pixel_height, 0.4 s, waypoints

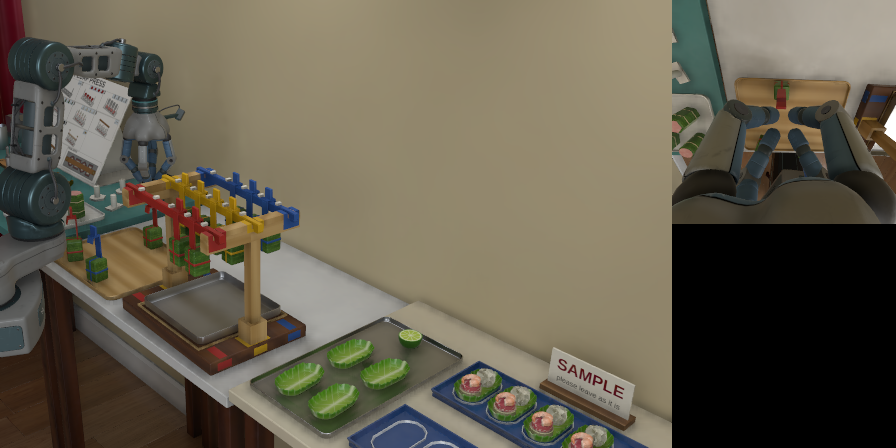R -426 684 1869, 0 100 -1, 1 -1 -100, 24, tips 0 -21 157, 21 0 158, 0 21 157, -21 0 157. Base. Camera 879, 1 39 92, 100 -3 0

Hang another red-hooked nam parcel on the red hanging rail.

R150193144501505501500t500500500i500500500m500500500r501500500 B500500500
